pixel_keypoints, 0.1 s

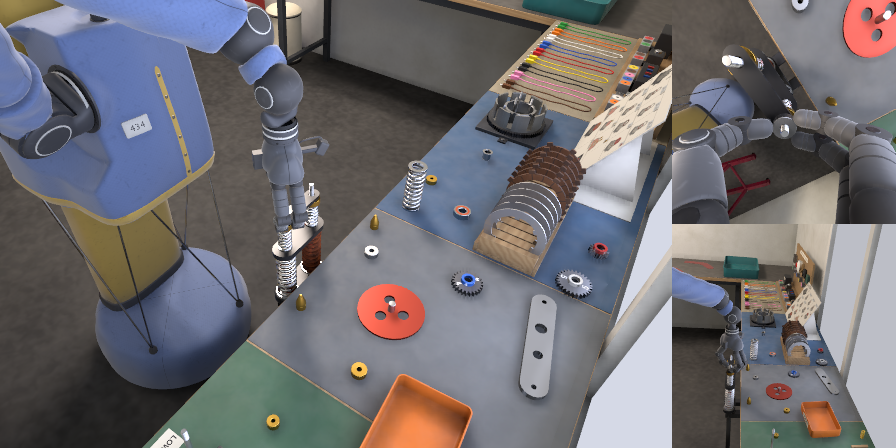R -99 -17 952, -4 73 68, 30 66 -69, 22, tips 0 -25 158, 15 20 160, -15 20 161. Base. Camera 782, 3 -73 -68

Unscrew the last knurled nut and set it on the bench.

R446411500450474505446500496t500496500i500505500m500506499 B500500500
